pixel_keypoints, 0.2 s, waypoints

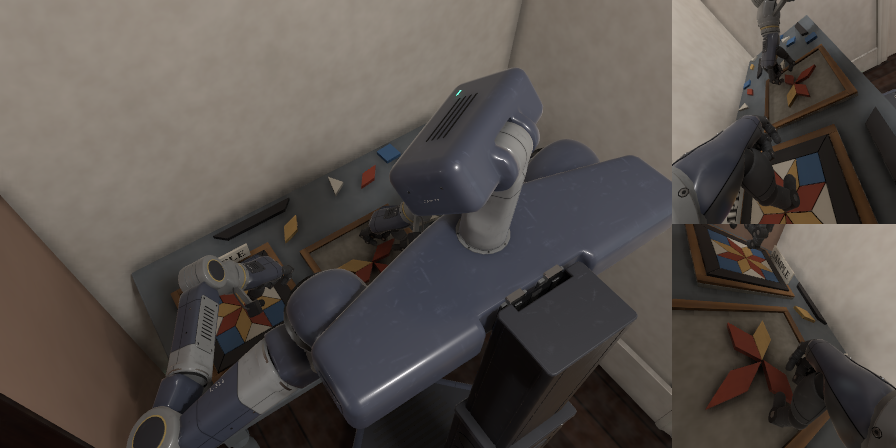R 119 57 1318, 6 63 77, -95 -19 24, 21, tips 17 22 107, 17 72 107, 6 44 74, -10 40 66, -22 39 59. L -139 157 1197, 8 59 81, -69 62 -38, 33, tips 16 -14 108, 16 -80 110, 6 -43 74, -10 -40 66, -22 -39 59. Base. Camera 1133, -8 -59 -81

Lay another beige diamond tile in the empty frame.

R559466500566518499548510502t499499499i499501500m500500500r500500500l500500500 L426562500427617499446591501t500500500i500500500m500500499r500500500l500500500 B500500500
